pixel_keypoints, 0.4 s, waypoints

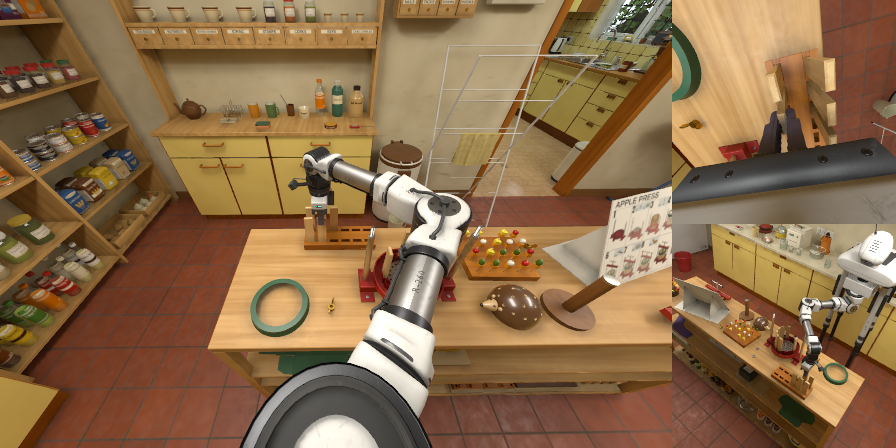R -51 -14 775, 0 72 70, -1 -70 72, 9. Base. Head 0 44. Camera 665, 0 -72 -69

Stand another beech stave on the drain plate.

R483433456484482465485476456 B500500500
